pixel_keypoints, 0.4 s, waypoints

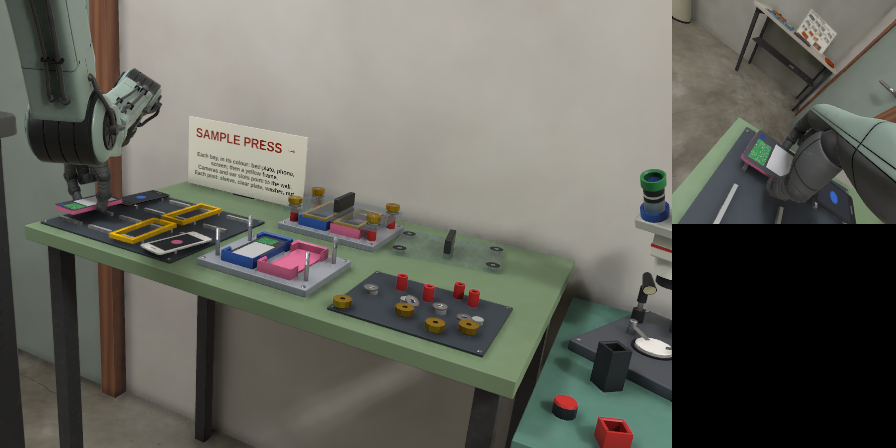R -503 -52 1291, -9 95 31, -85 -24 47, 33, tips 19 20 149, 19 92 150, 8 53 77, -14 51 69. Camera 431, 8 -95 -31

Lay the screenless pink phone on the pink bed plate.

R263359485270452485260445485t500511499i501489499m500501499r500500498
